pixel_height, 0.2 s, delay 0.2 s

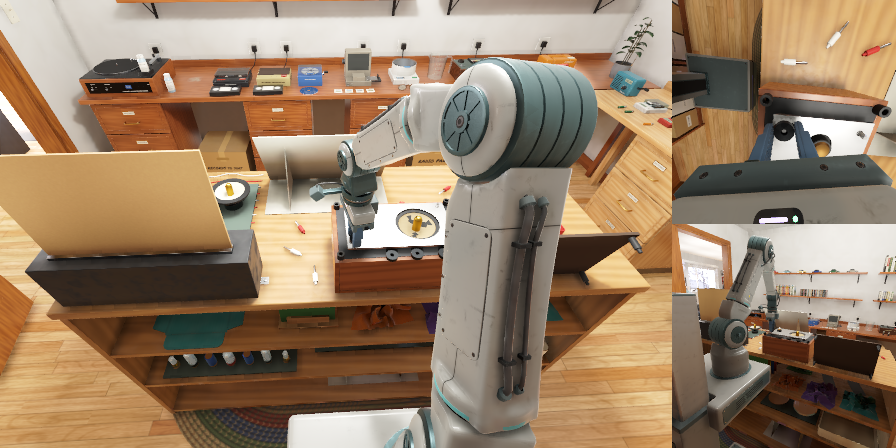R 45 564 528, 0 100 0, -24 0 97, 29. Base. Head -3 45. Camera 736, 0 70 71, 100 0 0

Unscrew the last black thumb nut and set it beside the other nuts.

R354235173501386500471 B500500499
